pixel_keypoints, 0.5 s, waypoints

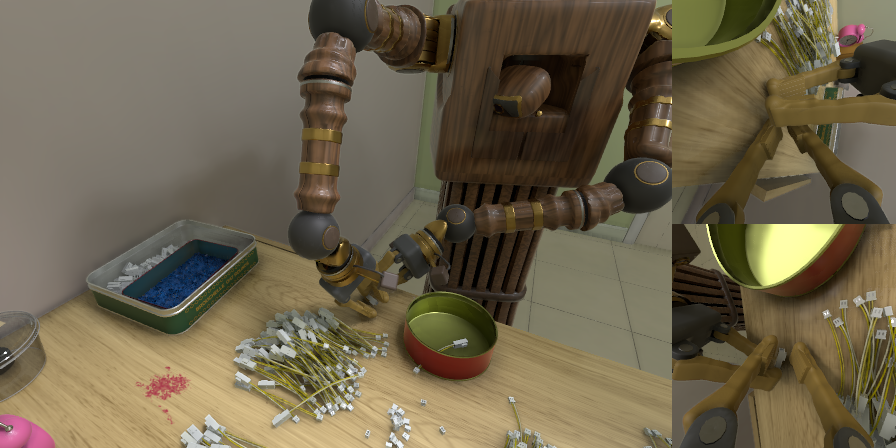R 68 140 611, 47 60 65, -66 73 -19, 18. L 59 124 641, -80 60 -2, -42 -59 -69, 6. Camera 1204, -1 -87 -50

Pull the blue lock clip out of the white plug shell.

R506564503540609500533622506 L581542502528595505532601498
